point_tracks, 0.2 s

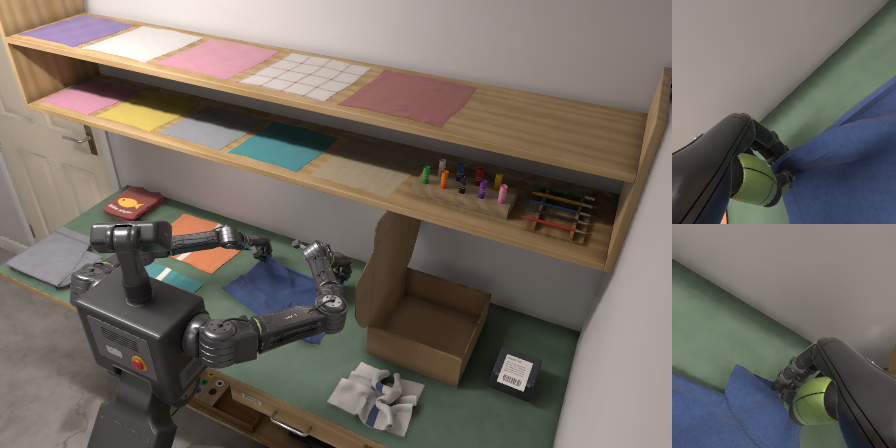R 0 186 2004, 5 78 62, 63 -51 59, 0, tips 12 52 119, 21 56 126, 4 59 127, -13 50 121, -28 52 109. L -265 131 2124, 13 73 67, -62 59 -51, 0, tips 16 -42 122, 21 -57 125, 4 -55 124, -13 -53 122, -28 -55 109. Base. Camera 1384, 0 -82 -58
0: (333.0, 250.1, 1.930)
1: (333.1, 277.6, 1.999)
2: (336.7, 274.4, 2.010)
3: (0.012, 0.052, 0.119)
4: (0.021, 0.056, 0.126)
5: (0.004, 0.059, 0.127)
6: (-0.013, 0.050, 0.121)
7: (-0.028, 0.052, 0.109)
10: (256.6, 235.3, 2.043)
11: (261.9, 260.0, 2.118)
12: (265.6, 256.6, 2.129)
13: (0.016, -0.042, 0.122)
14: (0.021, -0.057, 0.125)
15: (0.004, -0.055, 0.124)
16: (-0.013, -0.053, 0.122)
17: (-0.028, -0.055, 0.109)
base: (0.000, 0.000, 0.000)

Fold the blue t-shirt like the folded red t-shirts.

0: (332.4, 249.3, 1.926)
1: (332.6, 276.9, 1.994)
2: (336.2, 273.7, 2.006)
3: (0.020, 0.072, 0.107)
4: (0.020, 0.036, 0.116)
5: (0.005, 0.046, 0.120)
6: (-0.013, 0.049, 0.121)
7: (-0.027, 0.053, 0.109)
10: (256.3, 234.3, 2.039)
11: (262.2, 258.7, 2.116)
12: (265.9, 255.2, 2.126)
13: (0.016, -0.049, 0.120)
14: (0.021, -0.051, 0.123)
15: (0.004, -0.054, 0.124)
